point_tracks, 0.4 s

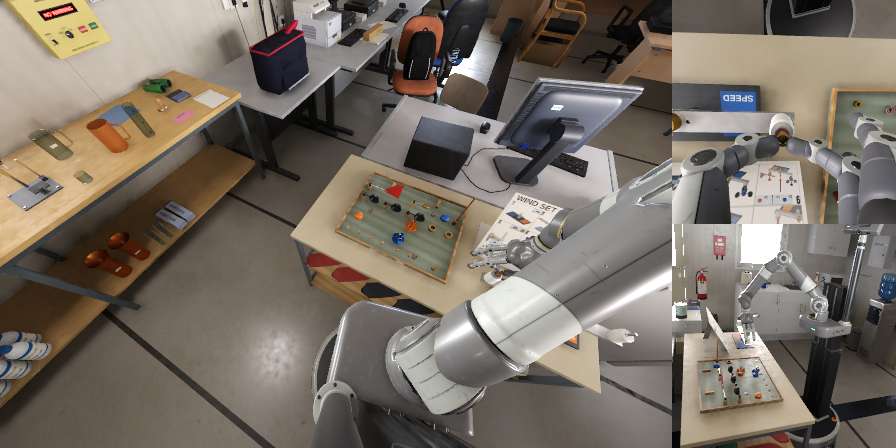R 590 171 810, -9 59 80, -85 -46 24, 7, tips 0 -18 157, 30 94 177, 0 13 160, -30 95 176. Base. Camera 924, 0 -53 -85
0: (525.4, 254.8, 0.714)
1: (503.8, 272.8, 0.806)
2: (495.9, 268.8, 0.813)
3: (0.000, -0.018, 0.157)
4: (0.030, 0.094, 0.177)
5: (0.000, 0.013, 0.160)
6: (-0.030, 0.095, 0.176)
base: (0.000, 0.000, 0.000)

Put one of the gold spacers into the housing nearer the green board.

0: (523.3, 256.0, 0.722)
1: (501.1, 273.1, 0.816)
2: (495.4, 270.3, 0.820)
3: (0.000, -0.014, 0.155)
4: (0.030, 0.095, 0.176)
5: (0.000, 0.009, 0.158)
6: (-0.030, 0.096, 0.175)
